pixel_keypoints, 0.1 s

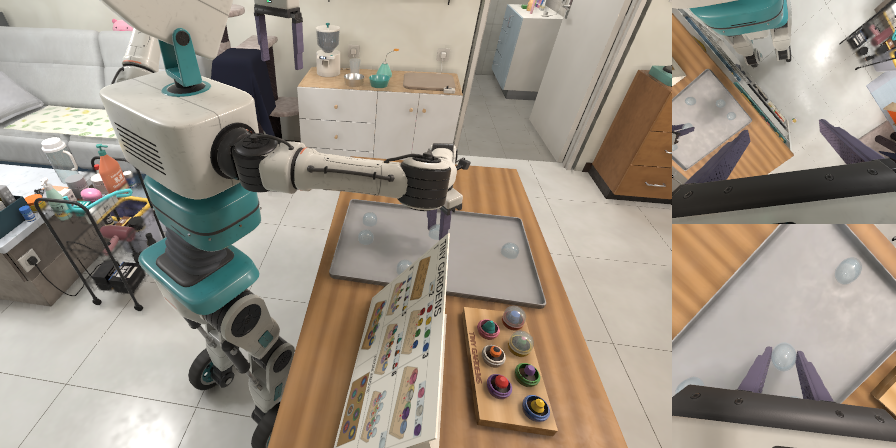R 298 21 1096, 13 73 67, 41 57 -71, 44. L -158 -475 1082, 0 78 63, -77 -40 50, 128. Base. Camera 781, 0 -78 -63

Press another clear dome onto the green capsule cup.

R614454460605496461616513465 L441185500 B500500500
